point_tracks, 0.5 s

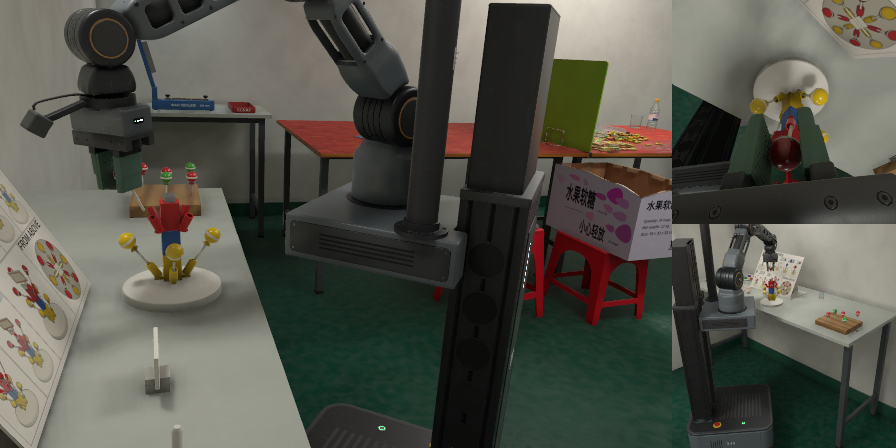R -301 -62 777, -1 93 36, -91 -16 39, 25. Base. Camera 394, 5 -95 -30
0: (106.4, 90.9, 0.733)
1: (130.8, 180.8, 0.768)
2: (106.5, 176.6, 0.786)
base: (0.000, 0.000, 0.000)

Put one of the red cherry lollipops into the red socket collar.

0: (108.6, 95.3, 0.738)
1: (132.9, 184.1, 0.774)
2: (110.0, 180.3, 0.791)
